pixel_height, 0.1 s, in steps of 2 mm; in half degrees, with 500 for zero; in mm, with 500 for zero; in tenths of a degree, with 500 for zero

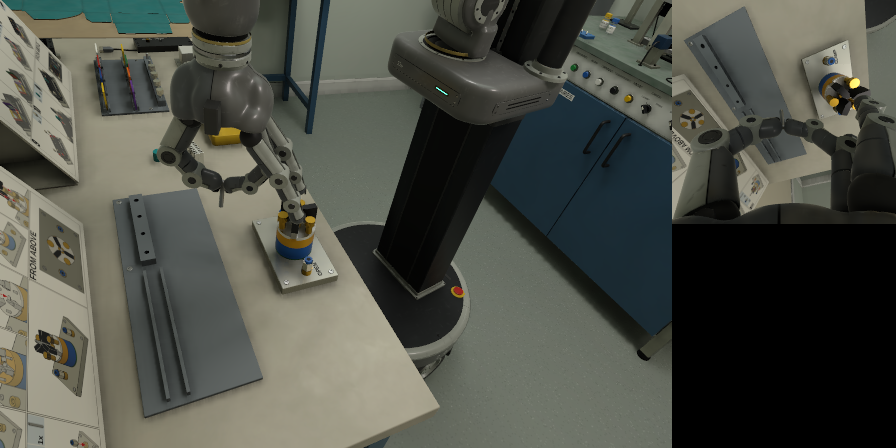R -92 373 460, -1 100 0, 100 1 0, 1, tips 0 -15 157, 30 99 175, 0 10 160, -30 101 174. Base. Camera 1357, 11 66 74, 99 -16 0

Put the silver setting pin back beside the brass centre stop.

R262182496501500499499t500503498i500499501m500493497r500498501 B500500500
